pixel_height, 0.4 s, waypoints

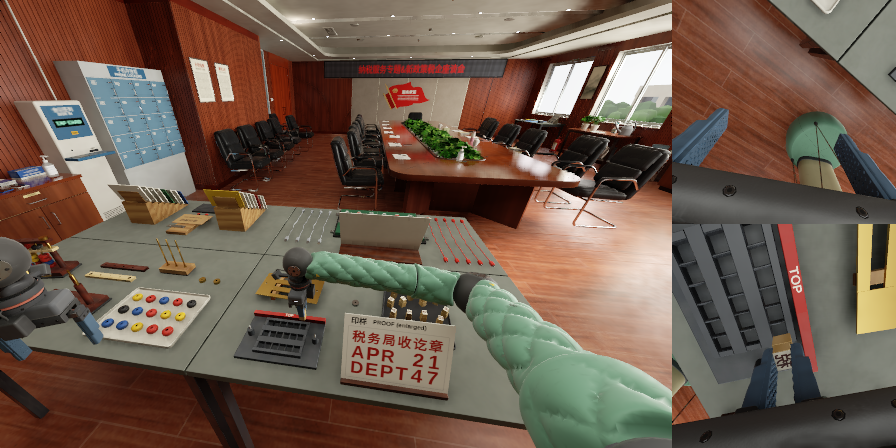R -111 640 551, 0 100 1, 14 -1 99, 15. L -560 447 297, 0 100 0, 96 0 28, 110. Camera 740, 0 48 88, 100 0 0

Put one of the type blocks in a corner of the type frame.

R301310101500500500485 L057345293500500500500
